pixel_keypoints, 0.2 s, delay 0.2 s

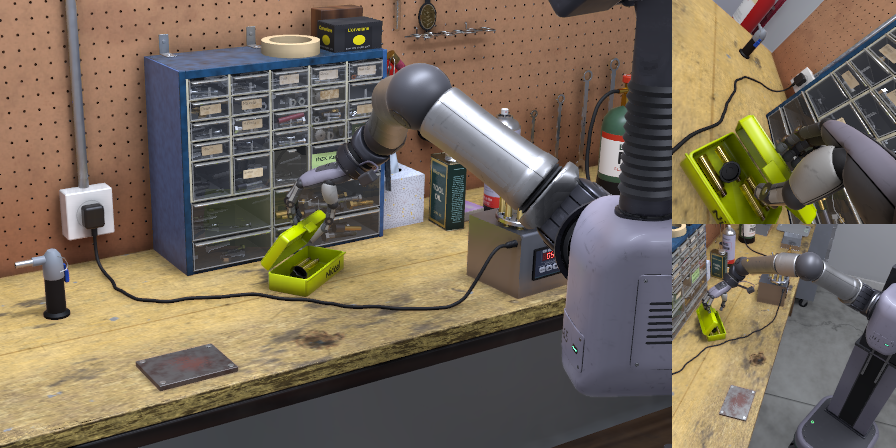R -44 -3 1883, -16 92 36, -96 -23 16, 39, tips 12 12 105, 18 64 105, 3 64 105, -10 64 102. Camera 727, 1 -94 -33

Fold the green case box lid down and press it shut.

R490415497503521493474515499t500502500i500499500m500500500r500499500
